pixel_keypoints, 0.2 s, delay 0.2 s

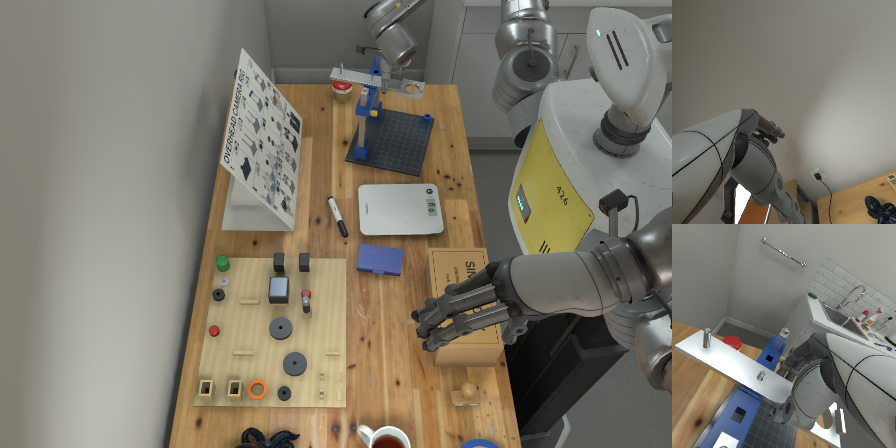R 136 -384 1536, -11 56 82, 28 -78 56, 36, tips 14 23 134, 26 74 135, 8 75 135, -11 46 60. L 147 111 625, -47 61 64, 86 17 48, 104, tips 9 10 133, 25 -112 135, 6 -113 135, -11 -113 131. Base. Camera 1229, 0 -59 -81

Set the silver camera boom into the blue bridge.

R557233500545298497552275502t499494500i500509500m500510500r500499503 L709558500 B500500500
